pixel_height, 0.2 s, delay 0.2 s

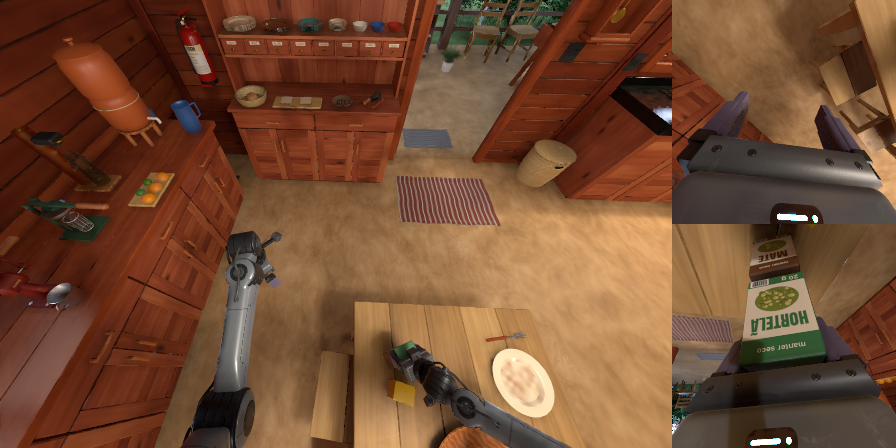R 244 930 60, -17 89 42, -93 0 -37, 78. L -235 737 289, 4 100 4, 63 0 -78, 94. Base. Camera 1132, 0 83 55, 100 0 0

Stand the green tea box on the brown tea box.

R401352185500500500516 L267271396 B500500500
